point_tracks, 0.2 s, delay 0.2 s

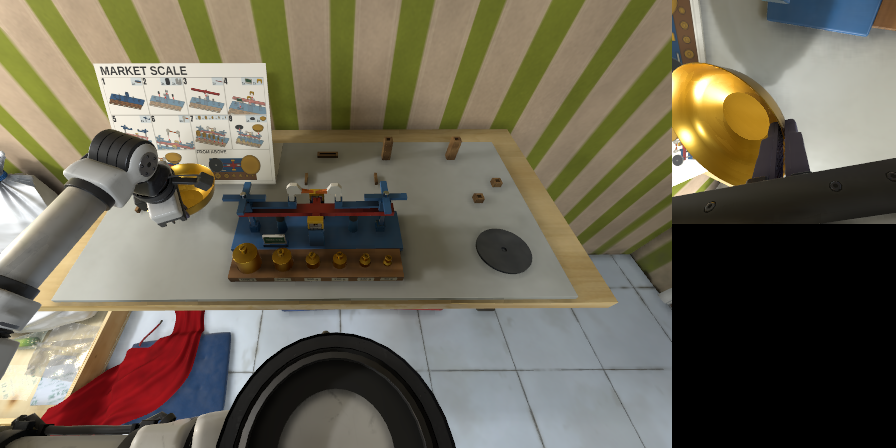R -338 -26 625, -14 32 94, 37 89 -25, 5. Base. Head 0 52. Camera 585, 0 -61 -79
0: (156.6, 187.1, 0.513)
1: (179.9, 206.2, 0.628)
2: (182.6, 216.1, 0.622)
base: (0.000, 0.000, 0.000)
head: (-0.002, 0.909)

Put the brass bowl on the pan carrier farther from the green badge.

0: (158.0, 142.6, 0.438)
1: (184.4, 173.6, 0.553)
2: (186.9, 182.7, 0.548)
head: (-0.003, 0.909)
